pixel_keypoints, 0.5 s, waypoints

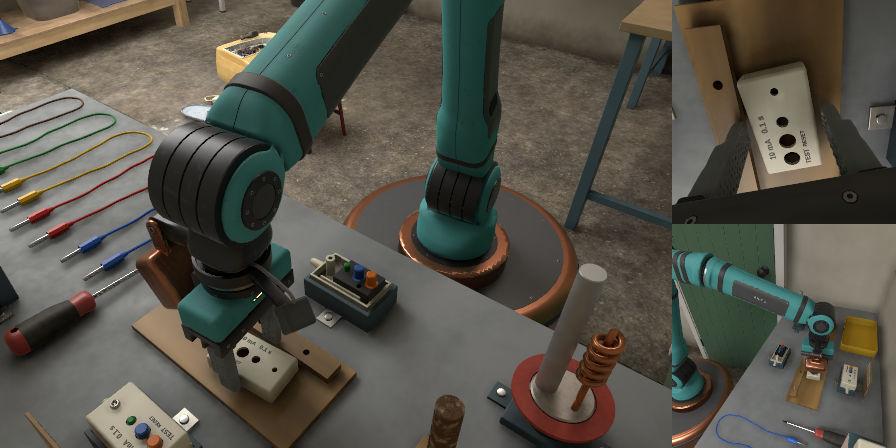R -90 139 560, 1 77 64, -53 55 -65, 60. Camera 497, -1 -77 -64

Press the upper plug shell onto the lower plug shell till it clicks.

R401576501432665490398724513
